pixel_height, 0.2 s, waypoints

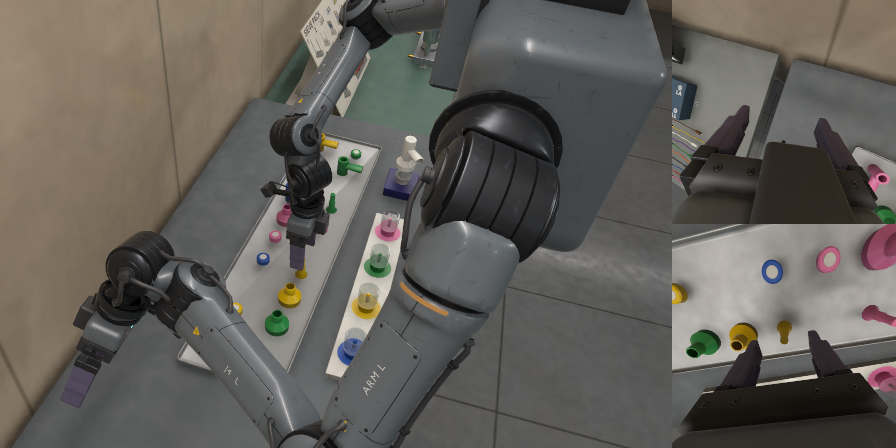R 14 933 898, 0 100 0, 29 0 96, 66. L -286 788 491, -41 88 -25, 8 31 95, 94. Base. Camera 1010, 6 68 73, 100 -9 0

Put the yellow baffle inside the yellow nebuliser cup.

R302254064500500500460 L089371221 B500500500
